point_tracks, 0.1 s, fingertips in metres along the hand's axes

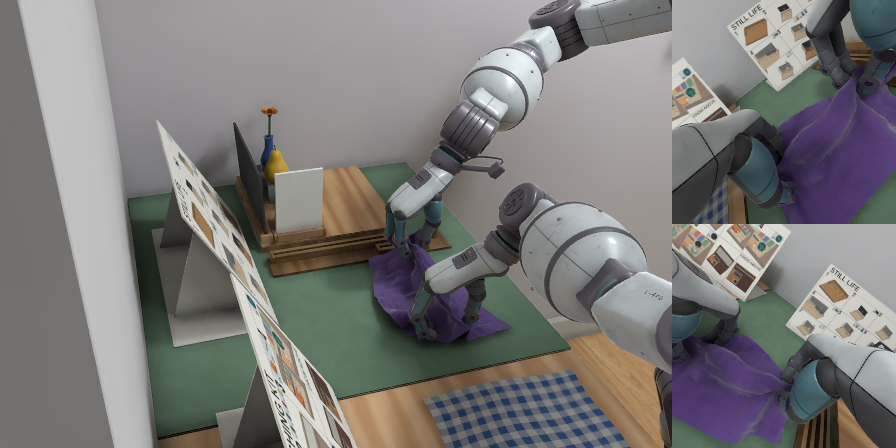R 144 49 1363, -1 85 52, -92 19 -33, 0, tips 24 49 150, 30 67 152, 7 58 153. L 194 174 1243, 0 86 51, 99 -7 13, 45, tips 21 -26 153, 30 -91 154, 6 -91 154. Base. Camera 807, 1 -86 -51
0: (414.3, 193.6, 1.301)
1: (414.8, 247.4, 1.366)
2: (405.6, 249.6, 1.360)
3 thumb: (0.024, 0.049, 0.150)
4 index: (0.030, 0.067, 0.152)
5 middle: (0.007, 0.058, 0.153)
10: (452.2, 266.0, 1.181)
11: (464.0, 321.1, 1.247)
12: (428.1, 324.5, 1.239)
13 thumb: (0.021, -0.026, 0.153)
14 index: (0.030, -0.091, 0.154)
15 middle: (0.006, -0.091, 0.154)
base: (0.000, 0.000, 0.000)

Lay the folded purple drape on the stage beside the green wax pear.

3 thumb: (0.025, 0.068, 0.142)
4 index: (0.029, 0.053, 0.146)
5 middle: (0.007, 0.050, 0.148)
10: (452.7, 266.2, 1.182)
11: (464.5, 321.3, 1.248)
12: (428.6, 324.7, 1.239)
